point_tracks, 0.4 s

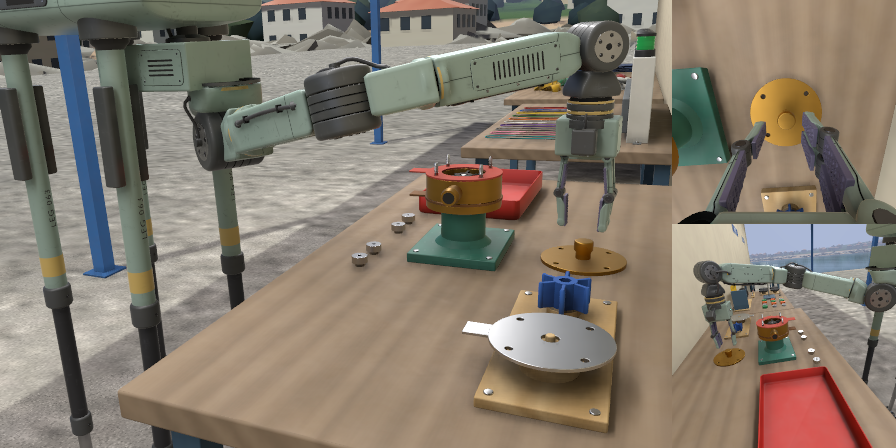R 374 -14 949, 5 96 29, 87 10 -48, 45. Base. Camera 350, -5 -96 -29
0: (587.3, 134.8, 0.914)
1: (559.6, 212.0, 0.964)
2: (605.5, 215.9, 0.933)
base: (0.000, 0.000, 0.000)

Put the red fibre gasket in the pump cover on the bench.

0: (551.5, 76.6, 0.912)
1: (530.0, 155.5, 0.972)
2: (567.1, 160.6, 0.921)
